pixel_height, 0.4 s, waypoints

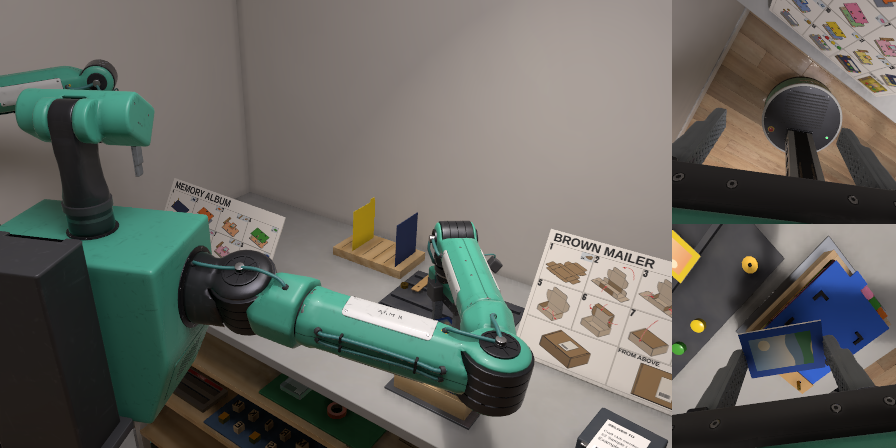R 232 758 1043, 0 100 0, 31 0 -95, 75. L -514 498 1300, 0 100 0, 98 0 -22, 110. Base. Camera 893, 0 44 90, 100 0 0

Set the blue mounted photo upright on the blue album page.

R450340124500570500492 L114168394500500500500 B500500500
